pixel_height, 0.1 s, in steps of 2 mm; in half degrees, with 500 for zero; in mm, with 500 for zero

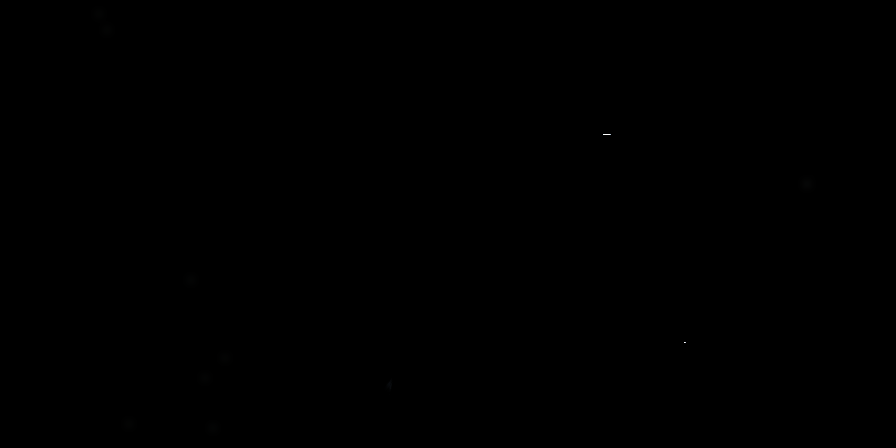R -183 410 512, -95 29 11, -14 -72 68, 0, tips 27 66 79, 24 93 102, 4 34 54, -8 31 49, -18 31 46. Camera 1626, -2 46 89, 100 4 0

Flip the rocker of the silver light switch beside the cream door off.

done
